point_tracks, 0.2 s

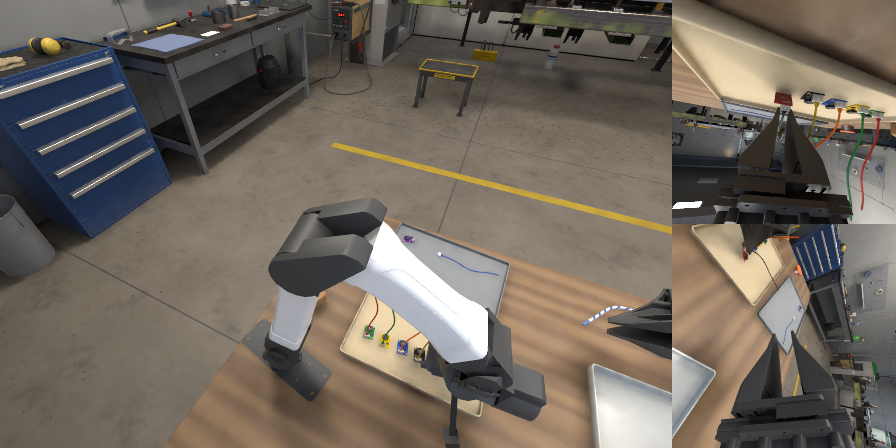R 459 169 515, -76 -7 65, -19 -93 -31, 19. L 201 255 613, 18 2 98, -97 -18 18, 11. Camera 649, 0 -72 -70
0: (731.4, 350.5, 0.437)
1: (614.7, 336.3, 0.521)
2: (616.9, 316.4, 0.508)
10: (449.7, 384.0, 0.495)
11: (430.1, 352.0, 0.616)
12: (446.7, 356.1, 0.610)

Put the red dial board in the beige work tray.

0: (731.2, 350.5, 0.437)
1: (614.6, 336.3, 0.521)
2: (616.8, 316.4, 0.508)
10: (448.9, 388.9, 0.494)
11: (432.4, 356.5, 0.614)
12: (443.3, 359.2, 0.610)
